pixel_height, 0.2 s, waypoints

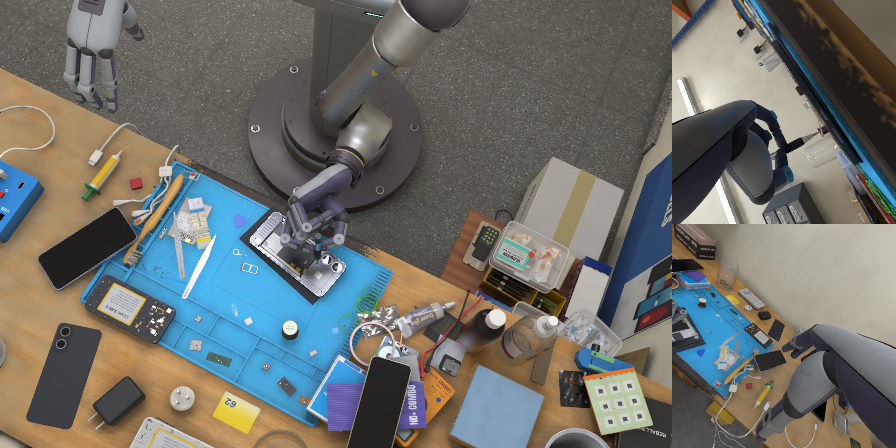R -259 879 592, 0 100 0, -28 0 -96, 106, tips 16 -12 136, 28 115 137, 5 116 138, -18 116 134. L 43 1066 371, 17 0 -99, 98 7 17, 0, tips 17 -40 113, 24 -61 115, 5 -32 78, -11 -28 71. Camera 1154, 6 93 37, 100 -7 0

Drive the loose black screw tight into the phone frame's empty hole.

R120067276 L318256085500511499501t502491493i499508495m500501502r500500500
